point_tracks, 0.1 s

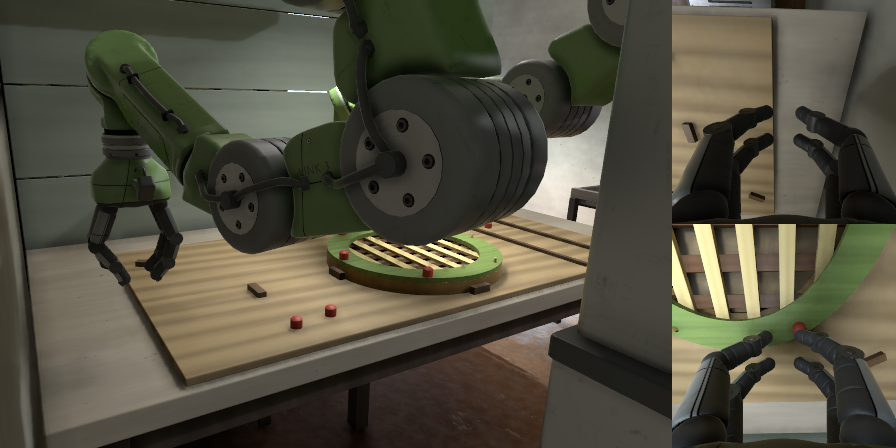R 21 -14 1138, -3 97 25, -85 11 -51, 23, tips 18 -20 147, 18 19 147, -18 19 147, -18 -19 147. L -265 59 683, -3 97 26, -85 11 -51, 24, tips 19 20 146, 18 -20 147, -18 -20 146, -18 20 147. Base. Camera 350, 3 -97 -25
0: (346.4, 162.9, 1.108)
1: (352.8, 215.7, 1.149)
2: (336.4, 217.8, 1.127)
3: (0.018, -0.020, 0.147)
4: (0.018, 0.019, 0.147)
5: (-0.018, 0.019, 0.147)
6: (-0.018, -0.019, 0.147)
10: (129.7, 178.4, 0.652)
11: (118.8, 270.0, 0.672)
12: (153.5, 264.8, 0.694)
13: (0.019, 0.020, 0.146)
14: (0.018, -0.020, 0.147)
15: (-0.018, -0.020, 0.146)
16: (-0.018, 0.020, 0.147)
base: (0.000, 0.000, 0.000)

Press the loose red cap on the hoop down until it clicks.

0: (346.0, 168.3, 1.108)
1: (352.6, 220.9, 1.149)
2: (336.0, 223.1, 1.127)
4: (0.018, 0.020, 0.147)
5: (-0.018, 0.020, 0.147)
6: (-0.018, -0.020, 0.147)
10: (129.3, 178.5, 0.652)
11: (118.3, 270.1, 0.671)
12: (153.4, 264.9, 0.694)
14: (0.018, -0.021, 0.147)
15: (-0.018, -0.019, 0.146)
